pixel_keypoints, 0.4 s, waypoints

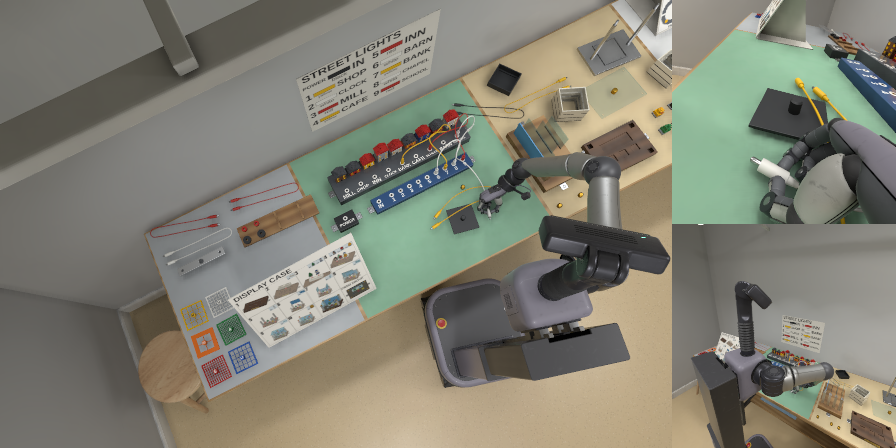R 537 -35 1718, 8 78 62, -100 4 9, 0, tips 14 29 90, 16 46 91, 5 37 58, -8 34 52. Base. Camera 1687, -9 -27 -96

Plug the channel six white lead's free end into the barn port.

R656437480655479481649480481t502511495i502490494m500500496r500500497 B500500500
